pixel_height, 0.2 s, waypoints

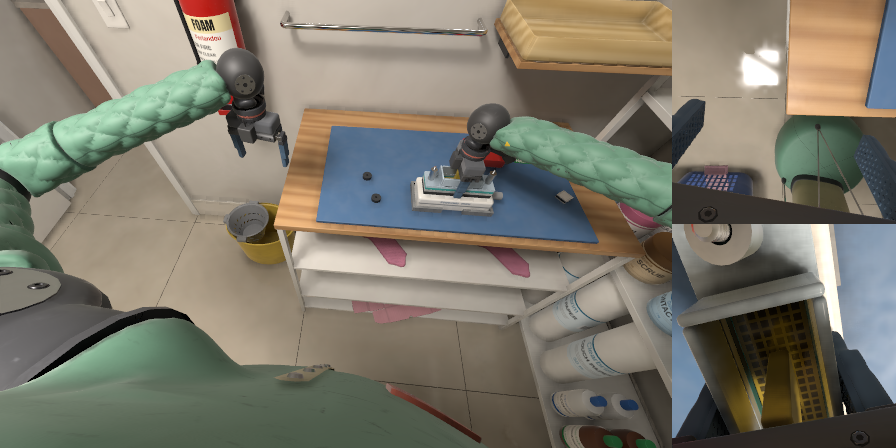R 349 616 561, 0 100 0, -10 0 -100, 58. L -185 497 553, 0 100 0, 96 0 -29, 110. Base. Camera 694, 0 82 57, 100 0 0

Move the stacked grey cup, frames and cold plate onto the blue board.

R456184083500500500489 L263155197 B500500500
